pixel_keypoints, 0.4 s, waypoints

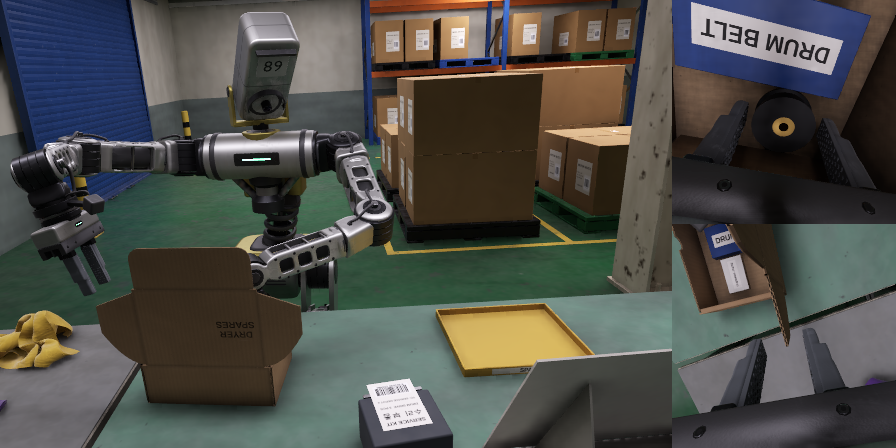R -424 103 850, 31 91 28, -11 33 -94, 35. L -154 290 989, 5 95 31, 10 -31 95, 64. Base. Camera 587, -5 -95 -30

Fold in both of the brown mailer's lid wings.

R228493500 L418557460 B500500500
